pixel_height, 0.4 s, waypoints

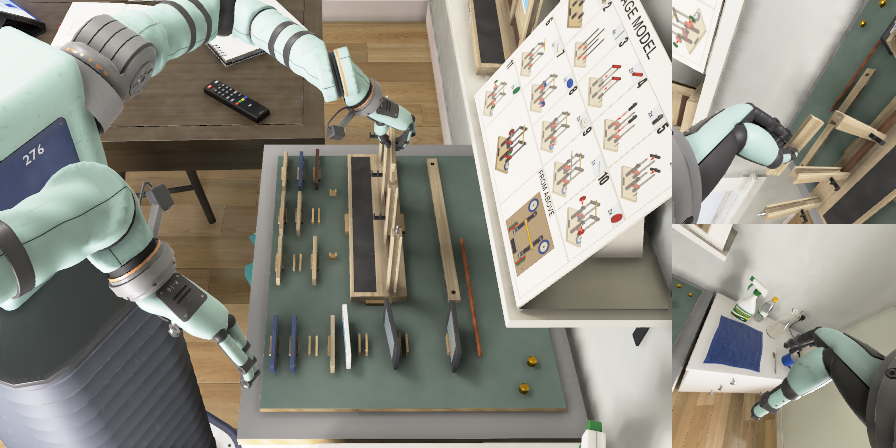R -129 653 388, 0 100 0, 85 0 -53, 81, tips 13 -10 103, 18 89 104, 3 90 105. L 105 872 943, 5 97 24, -100 3 6, 3, tips 12 -30 104, 18 -45 105, 3 -45 106. Base. Camera 1106, 0 76 65, 100 0 0

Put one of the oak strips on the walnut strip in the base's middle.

R211349453 L392152212498496496497t501487495i498508497m500505497 B500500500
